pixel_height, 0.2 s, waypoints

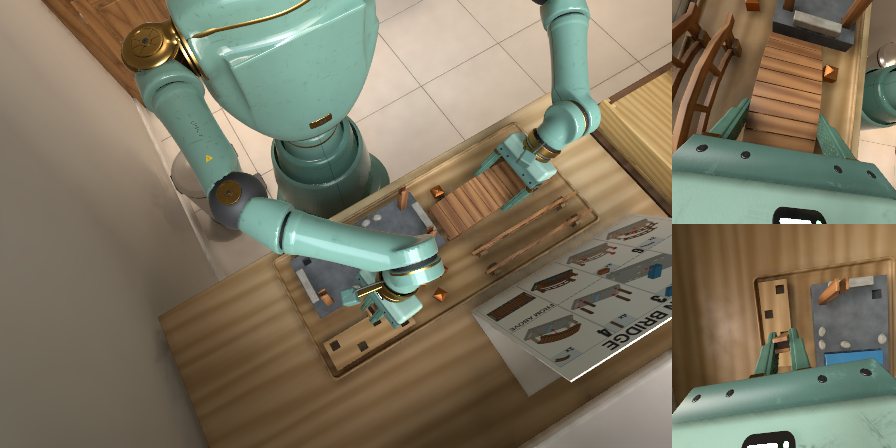R -19 792 99, -33 92 -24, -59 0 81, 16. L 254 873 372, -51 81 -30, -50 0 87, 86. Base. Camera 923, -10 94 33, 99 11 0

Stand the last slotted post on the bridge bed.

R357298146506466501485 L492188050501499499490 B500500500
